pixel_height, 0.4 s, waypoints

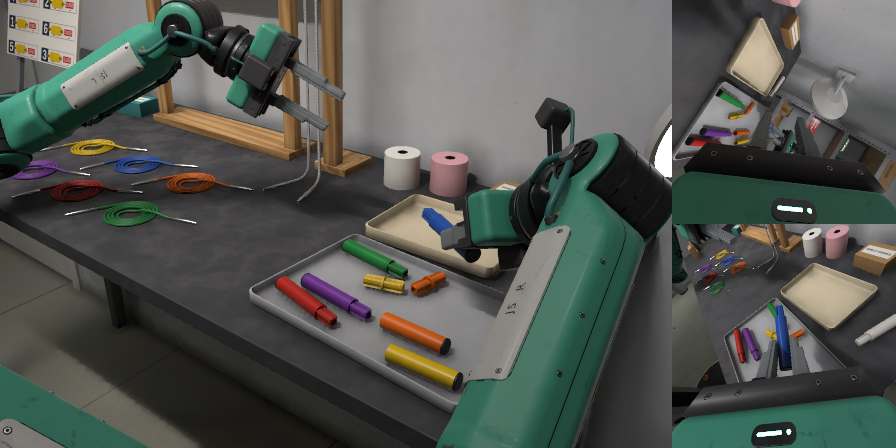R 133 328 618, -39 58 72, 92 19 35, 18. L -13 244 825, 86 46 -23, 48 -87 7, 34. Camera 435, 0 45 89, 100 1 0

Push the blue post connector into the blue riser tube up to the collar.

R494297041507487480482 L326107190
